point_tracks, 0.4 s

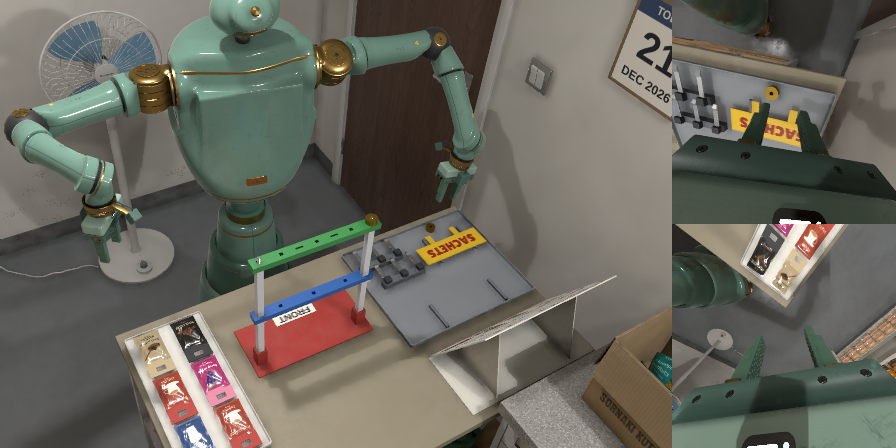R -510 53 1596, -6 71 70, -16 68 -71, 55. L 334 -83 2147, -22 76 61, 87 -14 48, 40. Base. Camera 1543, 7 -71 -70
0: (100.4, 207.7, 1.512)
1: (115.9, 234.9, 1.623)
2: (102.9, 258.3, 1.569)
10: (458.0, 163.6, 2.073)
11: (452.7, 194.4, 2.161)
12: (437.2, 196.7, 2.133)
base: (0.000, 0.000, 0.000)

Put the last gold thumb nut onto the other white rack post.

0: (100.5, 207.8, 1.512)
1: (115.9, 235.0, 1.623)
2: (102.9, 258.4, 1.569)
10: (465.9, 171.4, 2.105)
11: (463.6, 196.9, 2.205)
12: (451.9, 205.3, 2.172)
